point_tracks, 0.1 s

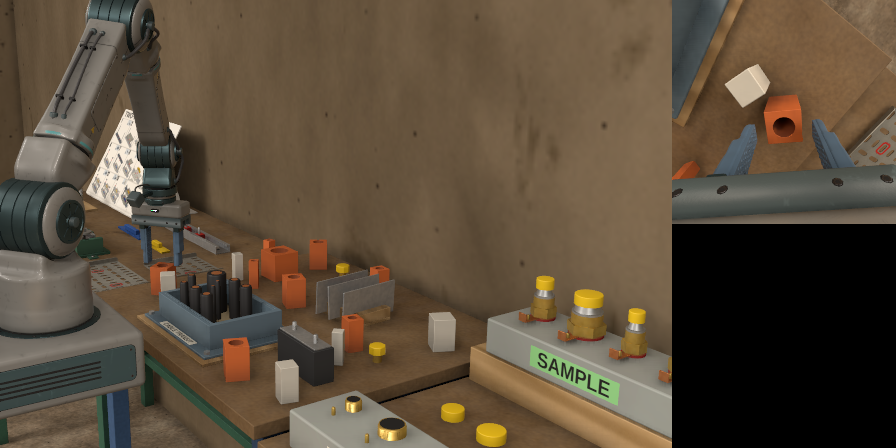R -358 70 1882, -1 97 26, -95 -8 29, 58. Base. Camera 629, 1 -97 -26
0: (159.4, 200.5, 1.852)
1: (179.2, 258.7, 1.871)
2: (145.0, 255.2, 1.894)
base: (0.000, 0.000, 0.000)

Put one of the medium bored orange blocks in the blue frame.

0: (159.6, 207.3, 1.853)
1: (179.5, 265.3, 1.874)
2: (145.3, 261.6, 1.896)
